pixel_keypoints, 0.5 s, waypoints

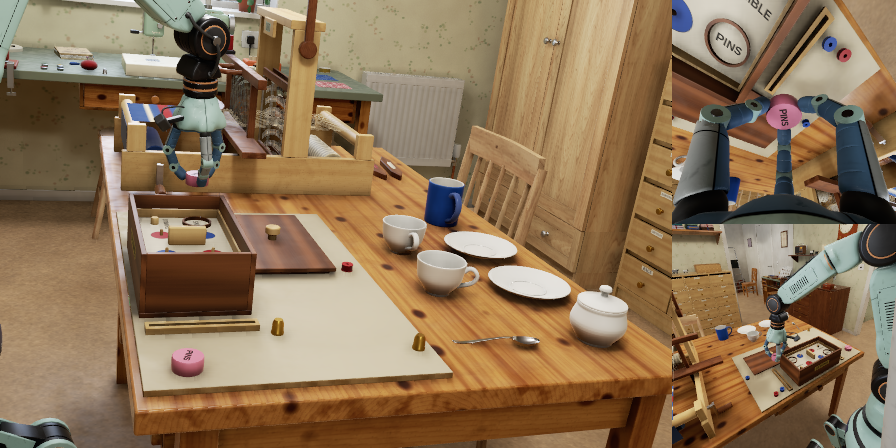R -253 -91 1415, -10 91 41, -42 -41 81, 36, tips 0 -26 146, 23 13 146, -23 13 146. Base. Camera 524, 12 -94 -31

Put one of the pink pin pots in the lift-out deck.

R366356446367462450359449443t500511496i485491494m514493495 B500500500
